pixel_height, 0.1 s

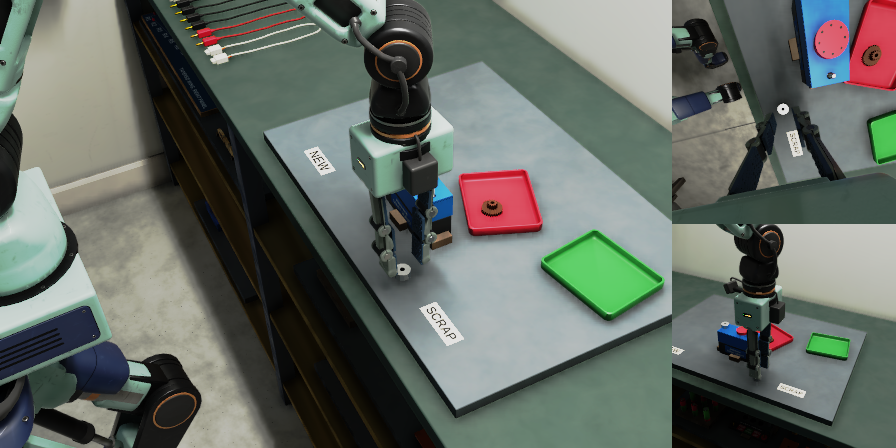R 30 694 715, 0 100 1, 90 0 43, 31. Base. Camera 761, -5 67 74, 100 7 0

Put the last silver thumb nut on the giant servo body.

R403252065500500499500 B500500500
